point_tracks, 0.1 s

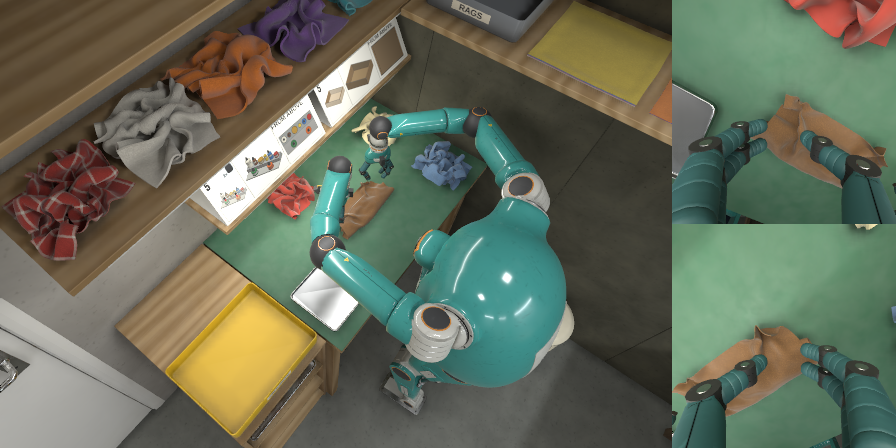R 139 -175 1666, 0 53 85, 94 -30 18, 36, tips 0 -27 146, 12 26 147, -12 26 147. L 14 -42 1584, 1 52 85, 17 -84 51, 36, tips 0 27 146, 12 -26 147, -12 -26 147. Base. Camera 1422, 1 -51 -86
0: (376.9, 151.2, 1.564)
1: (367.0, 175.8, 1.661)
2: (381.6, 171.4, 1.671)
3: (0.000, -0.027, 0.146)
4: (0.012, 0.026, 0.147)
5: (-0.012, 0.026, 0.147)
10: (339.0, 189.7, 1.481)
11: (340.4, 203.8, 1.598)
12: (337.8, 217.5, 1.569)
13: (0.000, 0.027, 0.146)
14: (0.012, -0.026, 0.147)
15: (-0.012, -0.026, 0.147)
base: (0.000, 0.000, 0.000)

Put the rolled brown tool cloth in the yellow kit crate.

0: (380.5, 150.2, 1.560)
1: (369.7, 174.1, 1.659)
2: (385.3, 171.1, 1.666)
3: (0.000, -0.028, 0.146)
4: (0.012, 0.027, 0.147)
5: (-0.012, 0.027, 0.147)
10: (340.0, 191.6, 1.471)
11: (339.8, 205.0, 1.589)
12: (339.5, 219.7, 1.559)
13: (0.000, 0.028, 0.146)
14: (0.012, -0.028, 0.147)
15: (-0.012, -0.027, 0.147)
